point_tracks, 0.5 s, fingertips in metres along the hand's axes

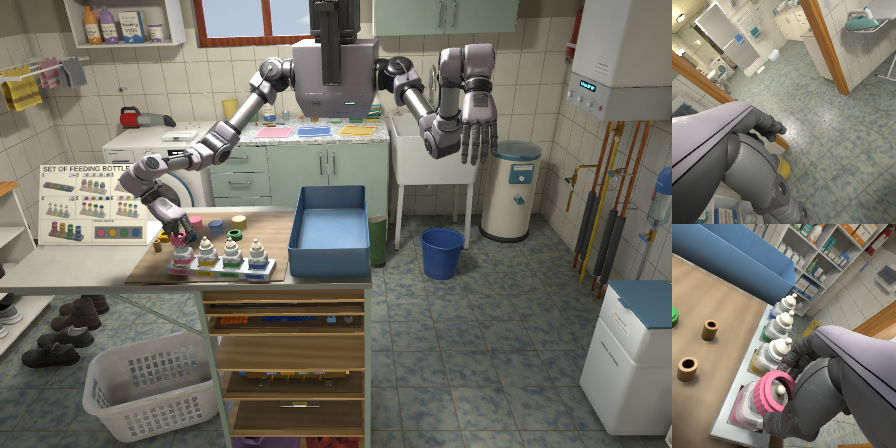R -509 39 1503, 4 88 47, 94 13 -32, 47, tips 14 14 124, 23 77 126, 5 76 125, -12 43 56, -28 40 50. L 321 -178 1131, 3 88 47, 18 -46 87, 96, tips 15 12 123, 26 -105 124, 5 -106 125, -16 -106 122, -40 -102 103. Base. Camera 851, -3 -88 -47
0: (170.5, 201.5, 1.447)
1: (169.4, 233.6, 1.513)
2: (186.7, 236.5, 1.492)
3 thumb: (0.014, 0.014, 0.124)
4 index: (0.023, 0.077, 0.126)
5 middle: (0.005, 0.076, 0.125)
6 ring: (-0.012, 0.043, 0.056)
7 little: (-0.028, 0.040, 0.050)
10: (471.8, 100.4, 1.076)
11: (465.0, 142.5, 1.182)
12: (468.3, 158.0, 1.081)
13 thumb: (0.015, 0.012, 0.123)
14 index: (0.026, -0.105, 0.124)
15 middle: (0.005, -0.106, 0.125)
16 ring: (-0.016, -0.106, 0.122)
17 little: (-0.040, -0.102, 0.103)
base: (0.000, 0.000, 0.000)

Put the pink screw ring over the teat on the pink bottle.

0: (170.6, 202.0, 1.447)
1: (171.2, 234.3, 1.512)
2: (184.7, 236.6, 1.495)
3 thumb: (0.017, 0.037, 0.120)
4 index: (0.022, 0.066, 0.123)
5 middle: (0.005, 0.064, 0.122)
